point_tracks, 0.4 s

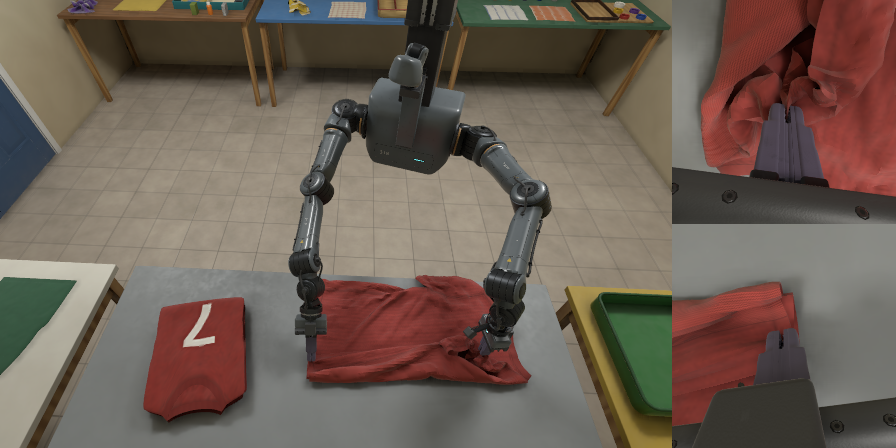R -75 402 1136, 0 100 5, -100 0 0, 2. L 445 375 1111, 0 73 68, -7 -68 73, 3. Base. Camera 1937, 0 -65 -76
0: (310.2, 316.0, 1.130)
1: (314.0, 354.8, 1.136)
2: (306.8, 354.8, 1.136)
10: (495.9, 326.8, 1.029)
11: (482.5, 345.1, 1.119)
12: (485.3, 352.2, 1.103)
base: (0.000, 0.000, 0.000)

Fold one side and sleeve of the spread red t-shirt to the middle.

0: (310.2, 316.0, 1.130)
1: (314.0, 354.8, 1.136)
2: (306.9, 354.8, 1.136)
10: (501.9, 323.8, 0.992)
11: (488.7, 346.6, 1.074)
12: (491.6, 353.2, 1.057)
